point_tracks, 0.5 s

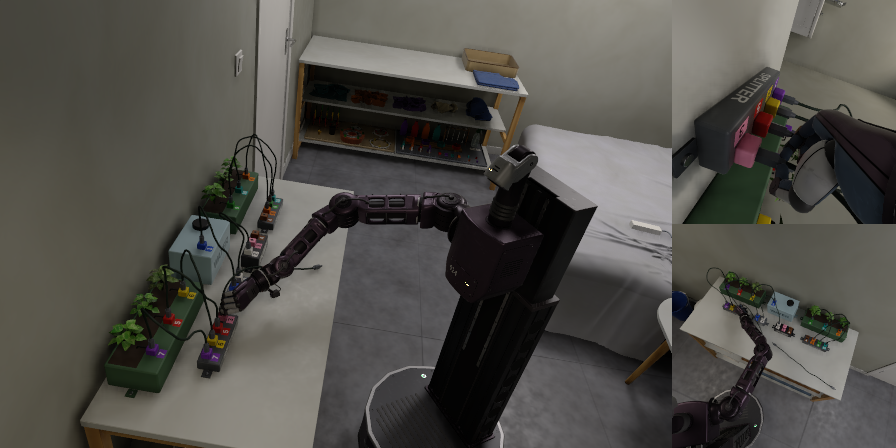R -320 225 1371, -96 26 14, 0 47 -88, 0, tips 14 29 90, 16 43 91, 5 37 53, -9 36 47, -18 35 43. Base. Camera 1075, 12 -82 -57
0: (258.8, 295.0, 1.355)
1: (218.4, 303.4, 1.380)
2: (216.9, 307.9, 1.363)
3: (0.014, 0.029, 0.090)
4: (0.016, 0.043, 0.091)
5: (0.005, 0.037, 0.053)
6: (-0.009, 0.036, 0.047)
7: (-0.018, 0.035, 0.043)
base: (0.000, 0.000, 0.000)

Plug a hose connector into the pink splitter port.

0: (259.1, 296.7, 1.358)
1: (219.0, 305.2, 1.384)
2: (217.5, 309.8, 1.367)
3: (0.016, 0.045, 0.081)
4: (0.019, 0.027, 0.080)
5: (0.005, 0.038, 0.053)
7: (-0.018, 0.034, 0.043)
